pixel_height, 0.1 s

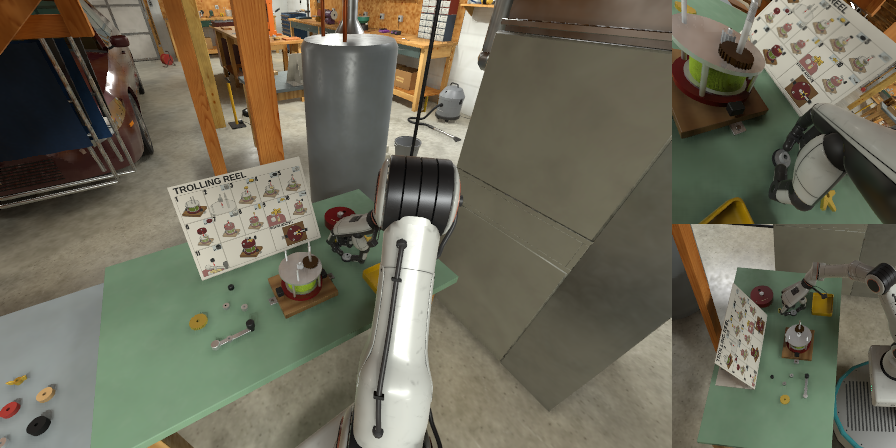R 37 720 697, -2 100 1, -86 -3 51, 16, tips 24 39 155, 25 89 157, 9 64 89, -14 60 80, -31 59 72. Base. Camera 722, 0 63 77, 100 0 0

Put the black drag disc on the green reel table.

R346257000500500500501t500499500i500501500m500500500r500500500l501500500 B500500500
